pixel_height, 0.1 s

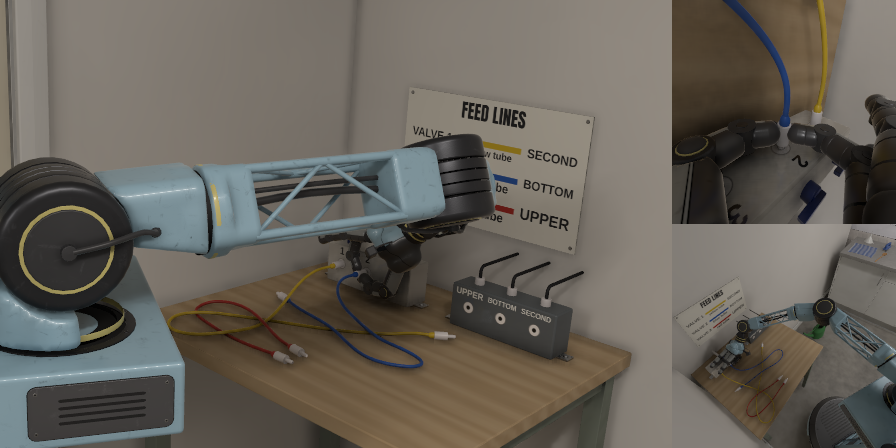R 82 584 1711, -53 69 49, -52 -72 46, 6, tips 0 -16 157, 30 95 176, 0 13 159, -30 108 170. Base. Camera 629, 2 27 96, 100 -6 0

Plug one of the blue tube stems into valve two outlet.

R360273044500501500494t500517490m500473481r500501499 B500500500
